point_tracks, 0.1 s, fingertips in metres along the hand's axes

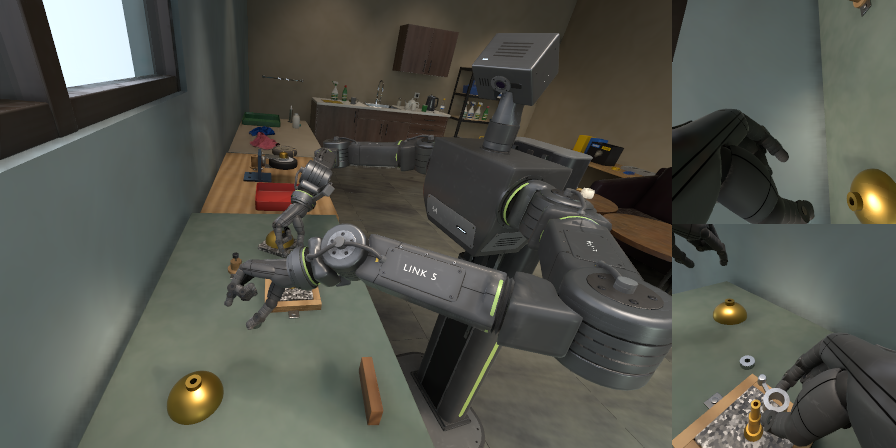R -107 65 720, 14 99 1, -88 13 -46, 9, tips 13 25 104, 13 55 105, 5 38 53, -9 35 47, -18 35 43. L -151 137 478, -58 81 -2, 75 52 -40, 27, tips 13 -12 105, 13 -66 106, 5 -36 62, -8 -34 55, -18 -33 50. Base. Camera 512, 11 -88 -46
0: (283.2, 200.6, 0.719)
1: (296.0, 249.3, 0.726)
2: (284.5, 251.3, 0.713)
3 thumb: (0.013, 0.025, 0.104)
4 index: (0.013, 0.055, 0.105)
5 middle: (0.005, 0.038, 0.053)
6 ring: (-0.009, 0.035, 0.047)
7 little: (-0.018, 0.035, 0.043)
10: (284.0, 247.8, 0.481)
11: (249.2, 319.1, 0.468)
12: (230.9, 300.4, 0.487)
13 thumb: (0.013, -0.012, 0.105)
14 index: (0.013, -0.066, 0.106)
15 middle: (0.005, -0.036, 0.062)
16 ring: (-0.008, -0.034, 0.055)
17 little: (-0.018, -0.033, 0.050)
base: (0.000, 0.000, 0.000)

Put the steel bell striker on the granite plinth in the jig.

0: (284.7, 207.7, 0.711)
1: (296.0, 257.3, 0.715)
2: (288.0, 258.8, 0.705)
3 thumb: (0.014, 0.035, 0.101)
4 index: (0.015, 0.045, 0.102)
5 middle: (0.005, 0.038, 0.052)
10: (272.3, 253.1, 0.463)
11: (245.3, 326.8, 0.466)
12: (224.1, 308.6, 0.480)
17 little: (-0.018, -0.033, 0.049)
